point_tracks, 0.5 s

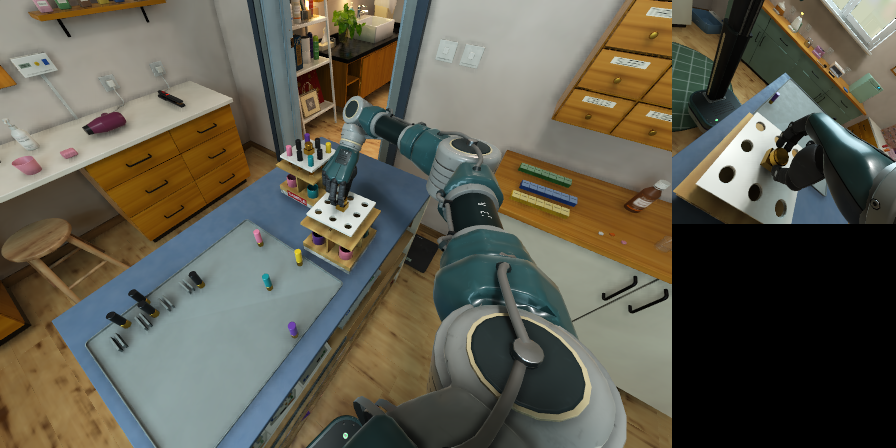R 18 -74 716, -5 69 72, -47 62 -63, 27, tips 14 25 124, 24 67 125, 6 67 125, -10 40 66, -21 39 59. Base. Head -39 48. Camera 714, 2 -65 -76
0: (344.7, 160.2, 0.630)
1: (345.0, 192.5, 0.731)
2: (337.6, 201.7, 0.701)
3: (0.014, 0.025, 0.124)
4: (0.024, 0.067, 0.125)
5: (0.006, 0.067, 0.125)
6: (-0.010, 0.040, 0.066)
7: (-0.021, 0.039, 0.059)
base: (0.000, 0.000, 0.000)
head: (-0.683, 0.837)

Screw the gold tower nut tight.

0: (346.5, 161.2, 0.633)
1: (348.2, 197.9, 0.720)
2: (338.9, 197.9, 0.718)
3: (0.017, 0.047, 0.118)
4: (0.022, 0.056, 0.123)
5: (0.006, 0.058, 0.122)
6: (-0.010, 0.040, 0.061)
7: (-0.020, 0.041, 0.055)
base: (0.000, 0.000, -0.001)
